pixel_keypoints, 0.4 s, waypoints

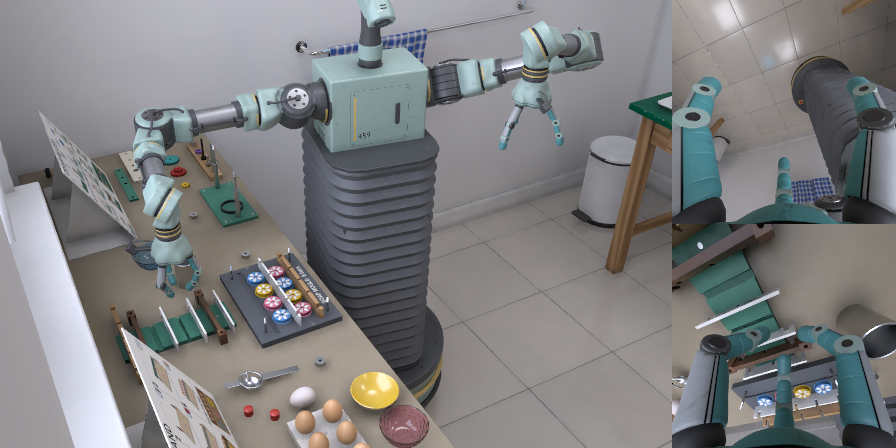R -380 148 1755, 1 83 56, 42 -51 75, 37, tips 0 -27 147, 23 13 147, -23 13 147. L 469 -220 1811, 1 83 56, -79 35 -50, 142, tips 0 82 147, 71 -41 147, -71 -41 147. Base. Camera 1200, -1 -83 -56

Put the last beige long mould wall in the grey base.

R336533497335605496351583499i499500500m500500500 L697303497667384498710356498 B567512499
